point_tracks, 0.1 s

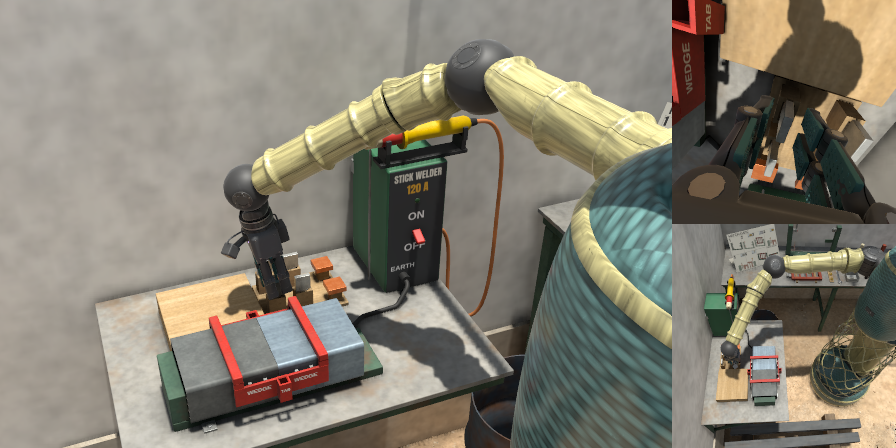R -123 115 1584, 18 79 58, -35 -50 79, 34. Base. Camera 1049, -1 -84 -55
0: (260.0, 233.5, 1.514)
1: (277.9, 287.9, 1.563)
2: (270.2, 272.8, 1.606)
base: (0.000, 0.000, 0.000)

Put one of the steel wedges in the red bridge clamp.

0: (260.1, 233.2, 1.514)
1: (275.5, 282.7, 1.577)
2: (272.6, 277.1, 1.592)
